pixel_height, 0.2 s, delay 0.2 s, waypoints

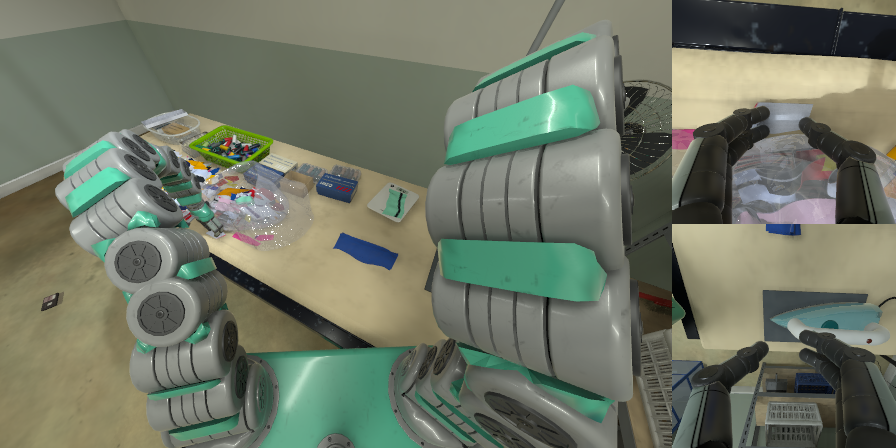R 385 506 357, 0 100 0, 40 0 92, 33, tips 0 -26 146, 12 25 147, -12 25 147. L -510 730 579, 0 100 0, -88 0 47, 32, tips 0 25 146, 12 -24 146, -12 -24 146. Camera 747, 0 77 64, 100 0 0

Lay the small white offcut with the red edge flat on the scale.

R475242242499500500499t500500500i500500500m500500500 L212229017500501500492t500495500i500504500m500504500
